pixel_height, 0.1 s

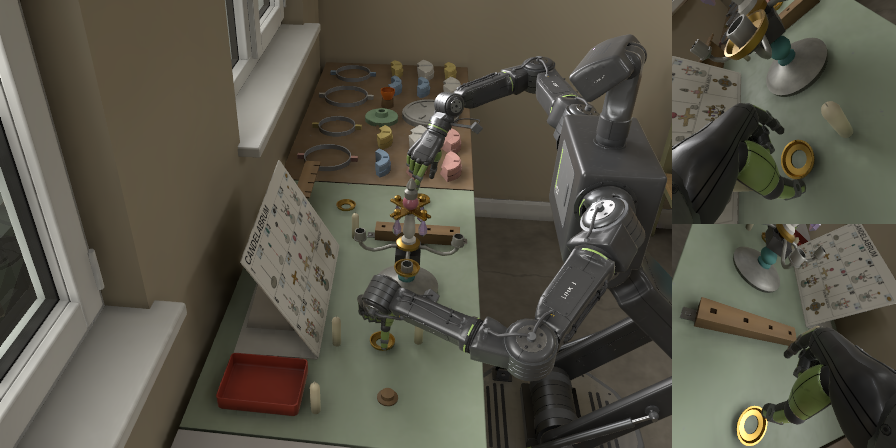R 233 996 1645, -9 100 4, -60 -2 -80, 48, tips 15 4 124, 15 90 125, 6 44 75, -10 40 66, -21 39 60. L 88 1067 1119, 0 100 0, 3 0 -100, 47, tips 15 -4 124, 15 -90 125, 6 -44 74, -10 -40 66, -22 -39 60. Base. Camera 1106, -1 57 82, 100 2 0

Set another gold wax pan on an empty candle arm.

R421183076497502494499t500500500i500500500m500500500r500500501l500500500 L382329038500500500501t501501500i500499500m500500500r500500500l500500500 B500500500
